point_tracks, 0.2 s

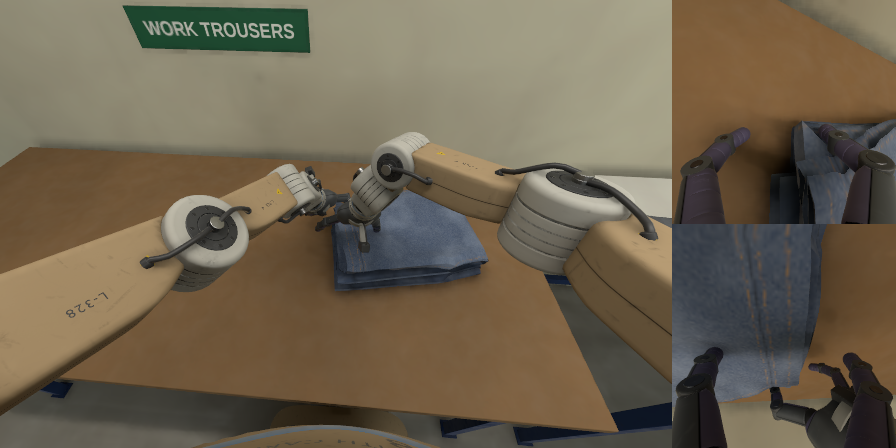R 30 11 680, -16 30 94, -99 -2 -17, 126, tips 0 -75 146, 0 74 146. L -14 -49 783, 25 6 97, 92 -32 -22, 75, tips 0 46 146, 0 -45 147. Base. Head 3 49. Camera 1414, 0 -66 -75
0: (358.8, 210.9, 0.568)
1: (375.2, 227.7, 0.693)
2: (317.8, 226.9, 0.668)
3: (0.000, -0.075, 0.146)
4: (0.000, 0.074, 0.146)
10: (316.9, 200.1, 0.667)
11: (345.4, 200.5, 0.773)
12: (315.0, 211.4, 0.793)
13: (0.000, 0.046, 0.146)
14: (0.000, -0.045, 0.147)
base: (0.000, 0.000, 0.000)
head: (0.058, 0.848)

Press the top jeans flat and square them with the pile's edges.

0: (358.7, 211.7, 0.569)
1: (374.9, 228.5, 0.694)
2: (317.8, 227.5, 0.670)
3: (0.000, -0.074, 0.146)
4: (0.000, 0.073, 0.146)
10: (316.8, 200.5, 0.668)
11: (345.1, 200.9, 0.774)
12: (314.9, 211.8, 0.794)
